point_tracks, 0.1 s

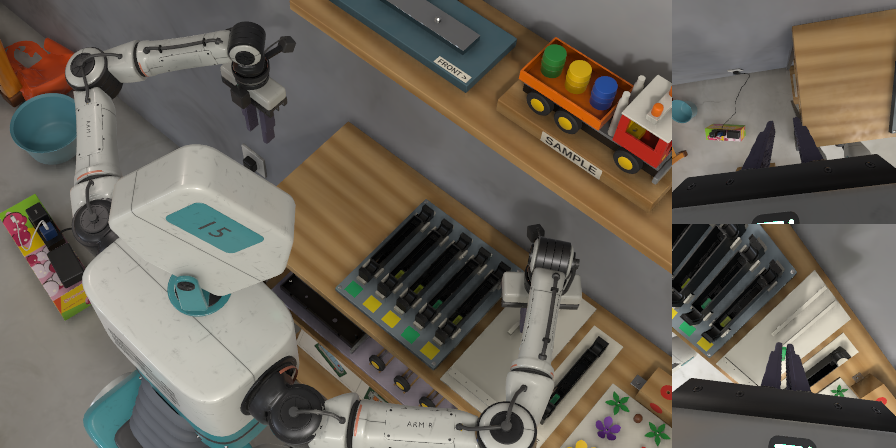R 352 184 1805, 3 50 87, 100 3 -5, 8. L -150 -188 1966, 3 51 86, 74 57 -36, 35. Base. Camera 1734, -2 -50 -86
0: (537.8, 295.1, 1.701)
1: (520.4, 323.6, 1.806)
2: (535.9, 324.2, 1.804)
10: (253.6, 91.2, 1.863)
11: (269.2, 136.1, 1.957)
12: (249.8, 121.3, 1.976)
base: (0.000, 0.000, 0.000)

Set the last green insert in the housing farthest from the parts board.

0: (518.5, 285.3, 1.711)
1: (502.8, 316.3, 1.814)
2: (516.3, 313.2, 1.816)
10: (253.7, 91.2, 1.863)
11: (269.3, 136.1, 1.957)
12: (249.8, 121.3, 1.976)
